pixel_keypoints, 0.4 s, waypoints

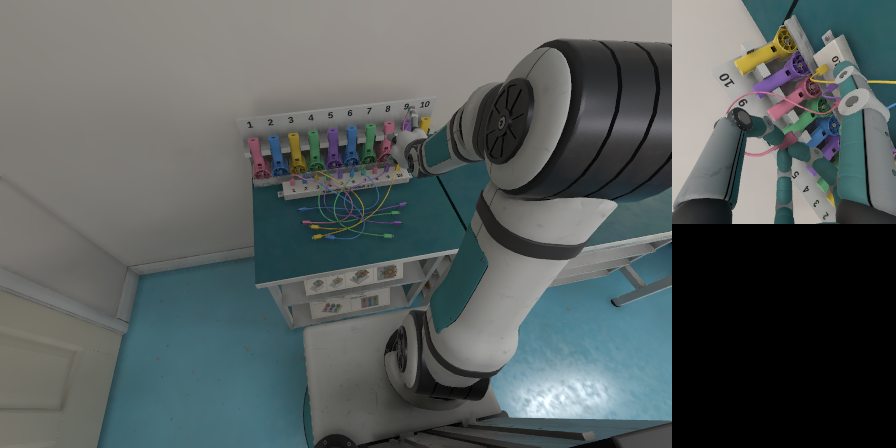R 198 -238 825, 0 -41 91, -99 14 6, 11, tips 0 -14 132, 89 -29 145, 7 11 132, -7 11 132, -88 -28 145. Base. Head -10 56. Camera 756, 0 -56 -83

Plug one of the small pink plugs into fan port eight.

R580389562567363533560365529t500509493i500500500m499490493r504491493l500500500 B500500500
